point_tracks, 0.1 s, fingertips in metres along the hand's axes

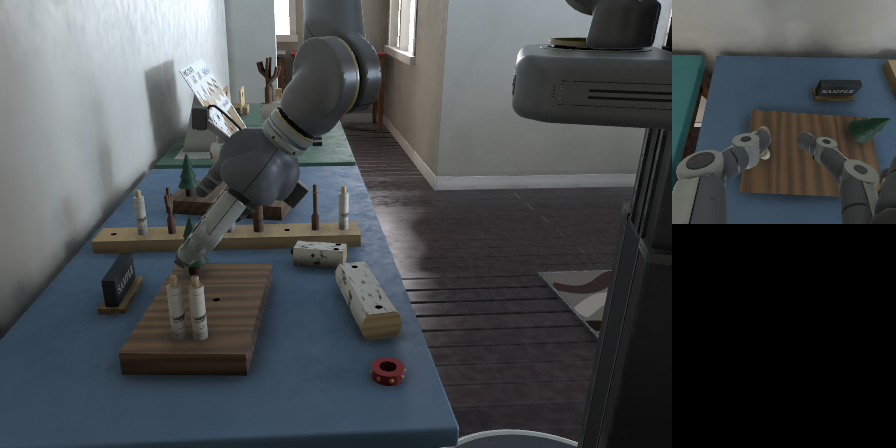R -181 23 729, -66 70 29, 0 -38 93, 31, tips 0 -28 176, 30 124 157, 0 26 178, -30 125 157. Camera 438, 0 -93 -36
0: (251.7, 173.8, 0.695)
1: (189.9, 249.1, 0.706)
2: (199.0, 233.2, 0.753)
3 thumb: (0.000, -0.028, 0.176)
4 index: (0.030, 0.124, 0.157)
5 middle: (0.000, 0.026, 0.178)
6 ring: (-0.030, 0.125, 0.157)

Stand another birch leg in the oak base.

0: (244.9, 161.2, 0.738)
1: (186.2, 232.0, 0.749)
2: (195.4, 218.3, 0.796)
6 ring: (-0.030, 0.124, 0.157)
